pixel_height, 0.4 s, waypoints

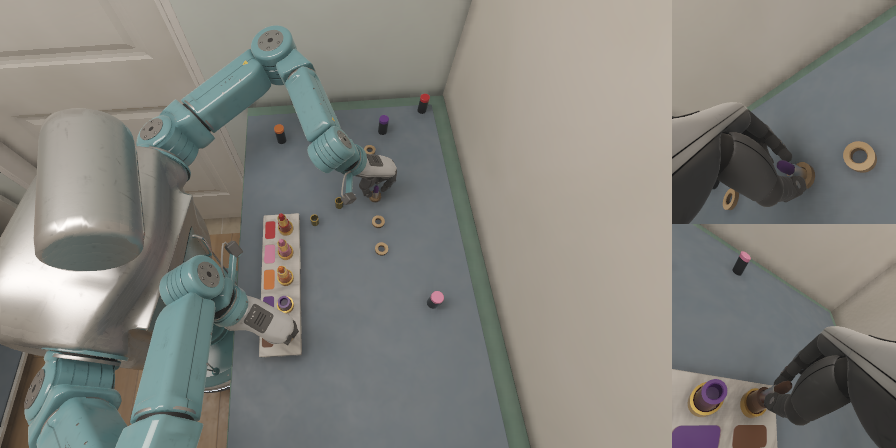R -125 710 122, 0 100 0, 89 0 -45, 2, tips 17 35 124, 16 59 125, 6 45 63. L 76 756 455, 0 100 0, -92 0 -39, 12, tips 15 -27 124, 15 -65 125, 6 -43 74. Base. Camera 799, -3 90 44, 100 3 0

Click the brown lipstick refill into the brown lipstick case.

R280329085500500500498t502522492i504478491m500500500 L376189043500500500501t500501501i500499501m500500501 B500500500
